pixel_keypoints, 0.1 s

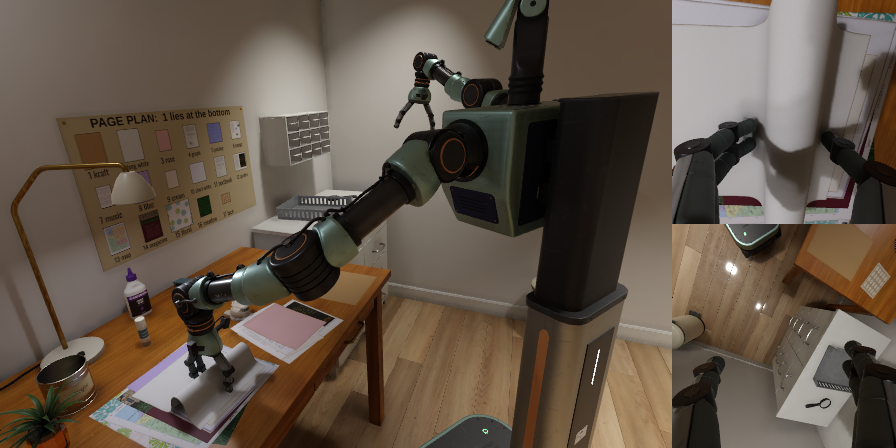R 318 -395 1435, -10 93 35, -99 -7 -8, 126, tips 0 -75 146, 12 74 147, -12 74 147. L -297 377 861, 6 94 33, 89 10 -45, 71, tips 0 50 145, 12 -38 147, -12 -39 147. Base. Camera 640, -6 -94 -33

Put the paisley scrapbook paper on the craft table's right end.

R582306500 L367663496388732500366719492t500491500i500508500m500508500 B500500500
